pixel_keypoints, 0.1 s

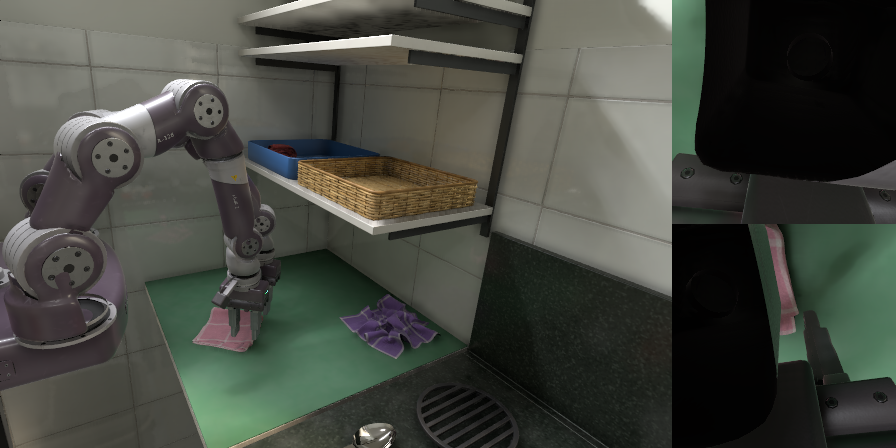R -202 238 900, -7 92 38, 99 12 -11, 36. L -194 205 994, -10 96 26, -99 -13 11, 37. Base. Camera 1415, 6 -94 -33

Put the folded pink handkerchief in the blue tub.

R415604509404668511425674512 L428568511415632510434637511 B500500500
